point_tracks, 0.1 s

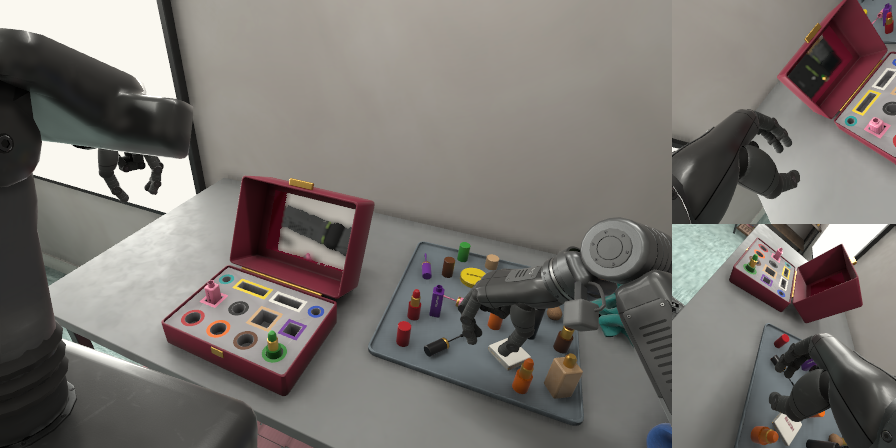R 221 167 588, -1 85 53, -78 -34 52, 27, tips 15 26 124, 24 68 126, 6 68 125, -10 40 66, -21 39 60. L -353 -60 725, 0 85 53, -72 37 -58, 32, tips 15 -23 125, 24 -71 125, 6 -70 125, -10 -40 66, -22 -39 60. Base. Camera 559, 0 -85 -53
0: (508.9, 274.2, 0.524)
1: (505.2, 347.2, 0.576)
2: (473.0, 331.2, 0.601)
3: (0.015, 0.026, 0.124)
4: (0.024, 0.068, 0.126)
5: (0.006, 0.068, 0.125)
6: (-0.010, 0.040, 0.066)
7: (-0.021, 0.039, 0.060)
10: (116.5, 123.4, 0.661)
11: (121.0, 194.2, 0.710)
12: (150.6, 184.7, 0.741)
13: (0.015, -0.023, 0.125)
14: (0.024, -0.071, 0.125)
15: (0.006, -0.070, 0.125)
16: (-0.010, -0.040, 0.066)
17: (-0.022, -0.039, 0.060)
base: (0.000, 0.000, 0.000)

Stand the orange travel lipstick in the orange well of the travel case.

0: (541.7, 278.6, 0.523)
1: (535.6, 351.6, 0.575)
2: (502.5, 335.0, 0.600)
4: (0.024, 0.067, 0.126)
10: (116.6, 123.5, 0.661)
11: (121.1, 194.3, 0.710)
12: (150.6, 184.8, 0.741)
13: (0.015, -0.024, 0.124)
15: (0.006, -0.069, 0.125)
17: (-0.021, -0.039, 0.059)
